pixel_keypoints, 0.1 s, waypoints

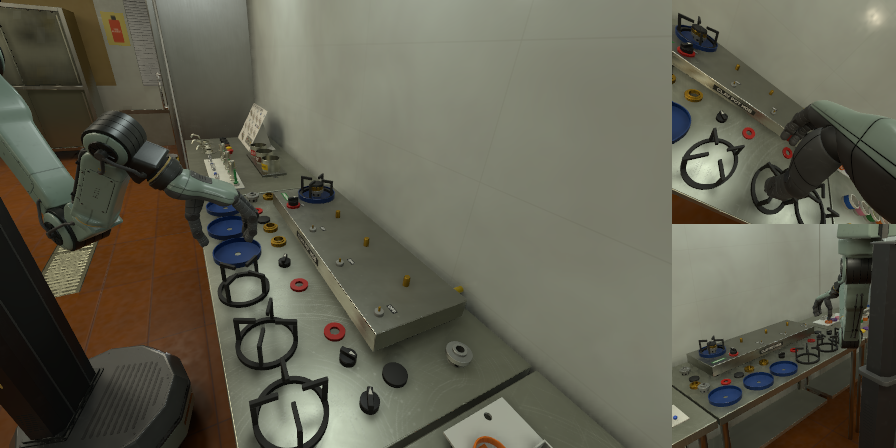R -244 22 662, 4 86 51, 92 -23 32, 70, tips 20 11 149, 27 101 150, 5 101 150, -16 102 145. Base. Camera 603, 4 -87 -48

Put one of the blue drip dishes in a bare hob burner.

R375442542369520542406508534t500506500i500493500m500493500r500492500
